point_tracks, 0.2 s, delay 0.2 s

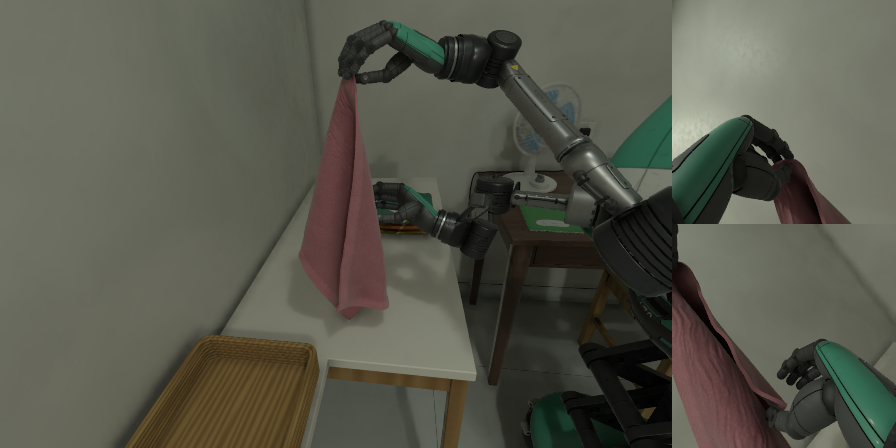R 65 -36 671, -99 15 -8, -17 -81 56, 37, tips 15 21 124, 21 73 125, 4 73 125, -12 73 122, -27 76 109. L 25 -233 531, -82 51 26, 57 71 40, 1, tips 14 -47 120, 22 -63 126, 4 -63 125, -13 -57 122, -27 -59 110. Base. Camera 553, -9 -87 -48
0: (424.4, 196.8, 0.681)
1: (370.5, 216.3, 0.655)
2: (364.2, 194.4, 0.687)
3: (0.015, 0.021, 0.124)
4: (0.021, 0.073, 0.125)
5: (0.004, 0.073, 0.125)
6: (-0.012, 0.073, 0.122)
7: (-0.027, 0.076, 0.109)
10: (416.8, 27.4, 0.500)
11: (354.3, 83.1, 0.535)
12: (347.1, 71.4, 0.527)
13: (0.014, -0.047, 0.120)
14: (0.022, -0.063, 0.126)
15: (0.004, -0.063, 0.125)
16: (-0.013, -0.057, 0.122)
17: (-0.027, -0.059, 0.110)
base: (0.000, 0.000, 0.000)

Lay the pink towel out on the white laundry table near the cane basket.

0: (423.7, 196.9, 0.682)
1: (369.7, 216.3, 0.656)
2: (363.5, 194.5, 0.688)
4: (0.021, 0.073, 0.126)
7: (-0.027, 0.075, 0.109)
10: (417.0, 27.2, 0.500)
11: (354.3, 82.6, 0.535)
12: (347.4, 71.5, 0.527)
13: (0.019, -0.065, 0.111)
14: (0.020, -0.044, 0.119)
15: (0.005, -0.055, 0.122)
16: (-0.013, -0.057, 0.121)
